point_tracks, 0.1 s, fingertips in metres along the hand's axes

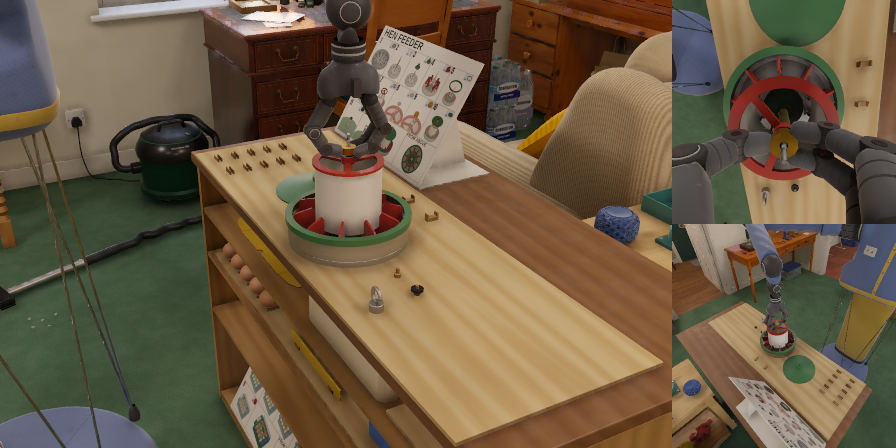R 23 -129 1400, 1 89 46, 95 -15 27, 15, tips 0 -22 159, 15 15 160, -15 14 160. Base. Camera 706, -1 -89 -46
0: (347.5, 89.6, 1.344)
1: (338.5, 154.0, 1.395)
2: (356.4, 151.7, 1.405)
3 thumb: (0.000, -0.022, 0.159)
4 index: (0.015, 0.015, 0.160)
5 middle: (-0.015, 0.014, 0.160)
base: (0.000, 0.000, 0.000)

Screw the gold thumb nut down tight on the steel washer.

0: (347.7, 89.4, 1.345)
1: (338.2, 153.9, 1.395)
2: (356.8, 151.3, 1.406)
3 thumb: (0.000, -0.024, 0.159)
4 index: (0.015, 0.017, 0.160)
5 middle: (-0.015, 0.016, 0.160)
